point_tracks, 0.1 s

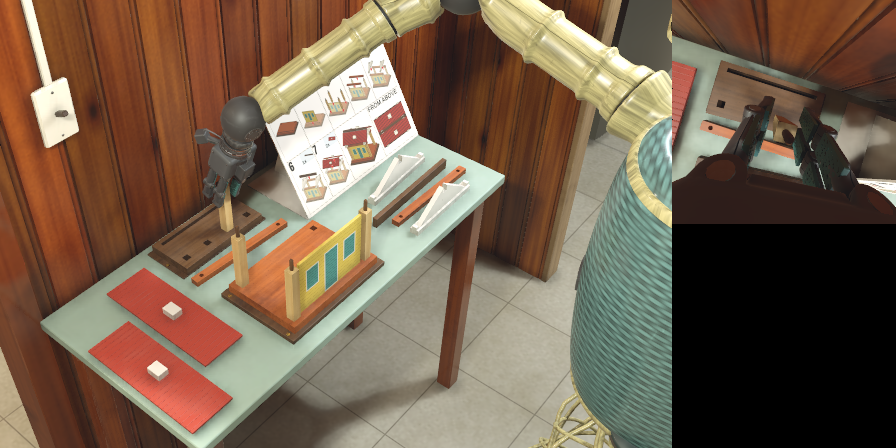R -240 -73 1835, -28 54 79, 63 -52 58, 36. Camera 1302, 0 -75 -67
0: (231.6, 153.5, 1.741)
1: (211.5, 194.7, 1.819)
2: (230.2, 181.6, 1.852)

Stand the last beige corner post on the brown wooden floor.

0: (231.8, 155.1, 1.744)
1: (211.6, 196.1, 1.823)
2: (230.3, 183.1, 1.855)
